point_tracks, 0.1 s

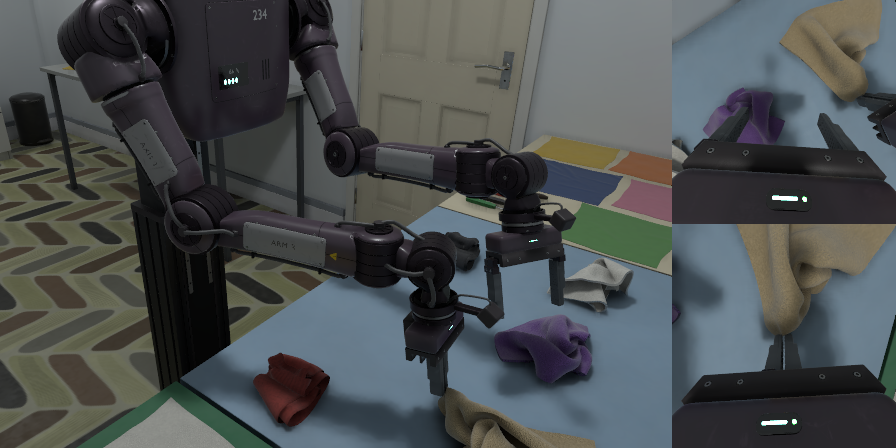R 157 244 835, 11 93 34, -54 35 -77, 3. L 308 128 880, 11 98 14, -95 15 -27, 100. Base. Camera 1425, 2 -90 -45
0: (434.0, 314.5, 0.793)
1: (440.9, 379.2, 0.843)
2: (435.1, 387.7, 0.826)
10: (521.9, 229.5, 0.864)
11: (494.2, 310.0, 0.864)
12: (558.6, 296.0, 0.896)
base: (0.000, 0.000, 0.000)

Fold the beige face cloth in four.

0: (426.6, 310.9, 0.801)
1: (434.4, 374.7, 0.852)
2: (427.7, 384.1, 0.833)
10: (519.1, 229.7, 0.865)
11: (491.7, 309.7, 0.867)
12: (555.2, 296.4, 0.897)
